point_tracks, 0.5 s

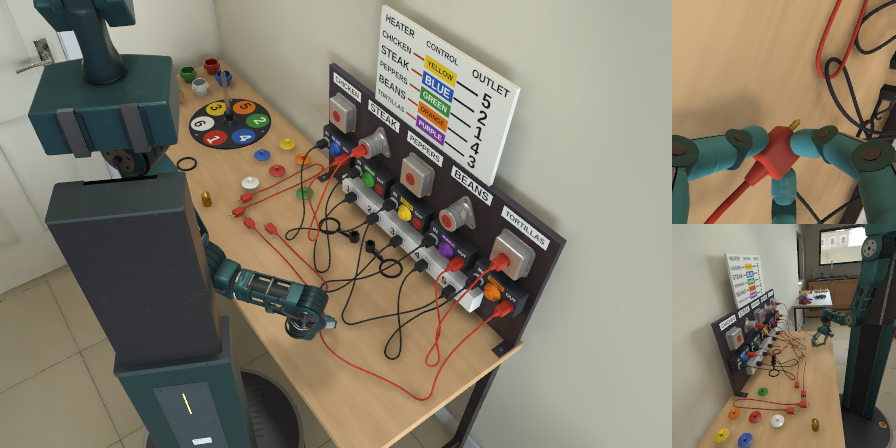R -46 239 1477, 25 7 96, 71 -69 -14, 22, tips 0 -22 151, 13 7 152, -18 11 151. Base. Camera 1308, 1 -68 -73
0: (303.3, 319.2, 1.362)
1: (311.8, 320.0, 1.480)
2: (323.0, 309.3, 1.475)
3: (0.000, -0.022, 0.151)
4: (0.013, 0.007, 0.152)
5: (-0.018, 0.011, 0.151)
base: (0.000, 0.000, 0.000)

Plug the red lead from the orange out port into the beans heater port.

0: (293.4, 315.4, 1.372)
1: (314.8, 319.8, 1.478)
2: (323.7, 318.2, 1.466)
3: (0.000, -0.011, 0.146)
4: (0.000, -0.001, 0.144)
5: (-0.005, -0.001, 0.143)
